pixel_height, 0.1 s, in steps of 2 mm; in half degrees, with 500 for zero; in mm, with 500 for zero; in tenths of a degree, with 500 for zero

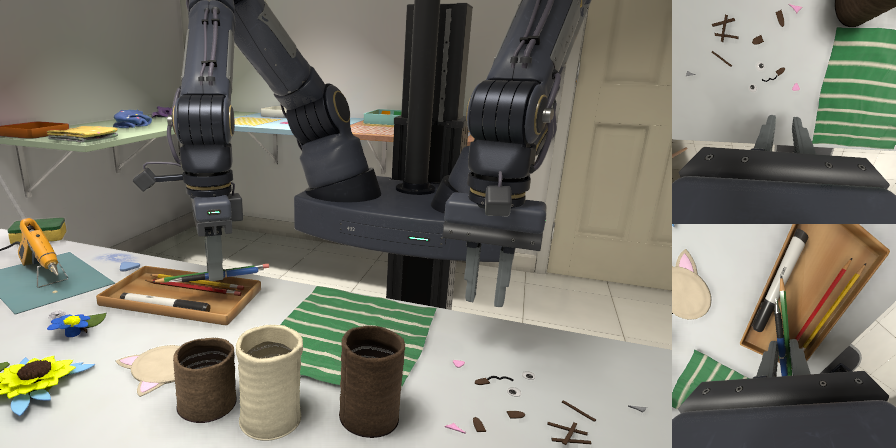R -182 309 700, 0 100 0, -33 0 95, 17. L 191 279 566, 0 100 0, -92 0 38, 24. Base. Camera 1105, 0 32 95, 100 -1 0

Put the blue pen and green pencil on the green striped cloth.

R232269399500465500498 L484292413 B500500500
